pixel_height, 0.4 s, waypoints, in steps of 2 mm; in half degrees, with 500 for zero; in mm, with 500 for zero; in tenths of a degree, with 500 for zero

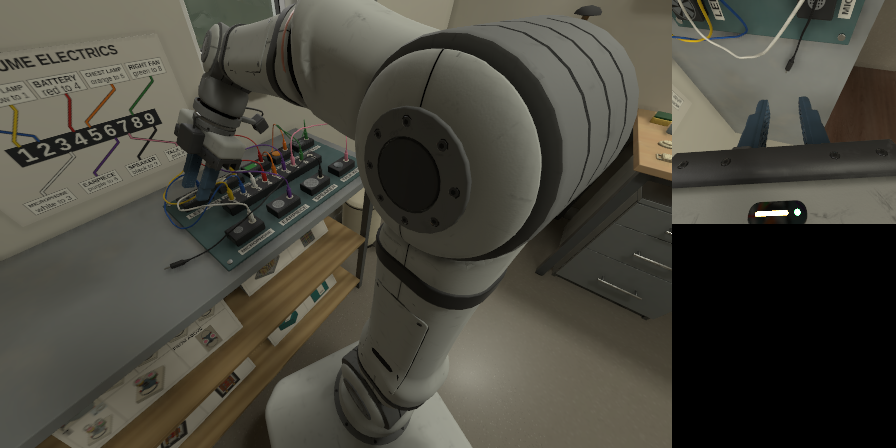R -258 274 363, -49 84 -25, 76 27 -59, 30. Base. Camera 1245, 0 71 70, 100 0 0

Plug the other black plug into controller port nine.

R189222452466530504500 B500500500
